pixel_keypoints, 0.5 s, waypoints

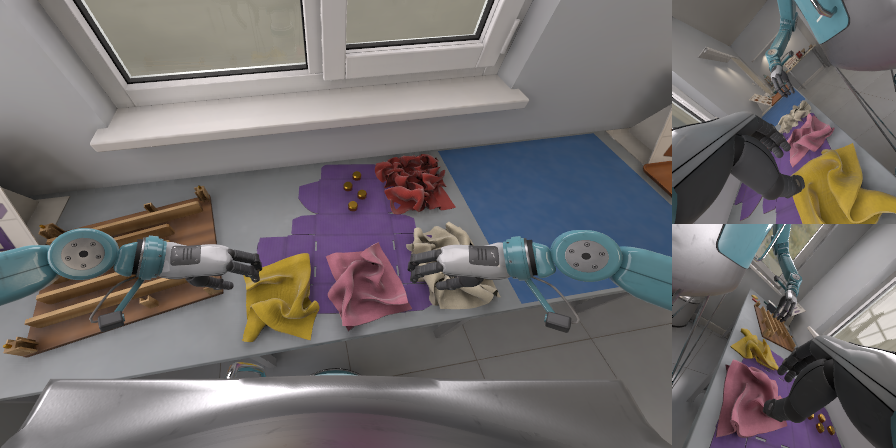R 175 106 505, -30 47 83, -92 -37 -13, 40, tips 15 19 125, 21 74 125, 4 74 125. L -180 105 506, 30 47 83, -92 36 13, 40, tips 15 -19 124, 21 -75 126, 4 -74 125. Base. Head 0 56. Camera 1427, 0 -56 -83

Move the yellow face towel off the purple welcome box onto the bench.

R638548500606591501575573499t500500500i500500500m500500500 L357547500389591501419573499t500501500i500500499m500500499 B516444507
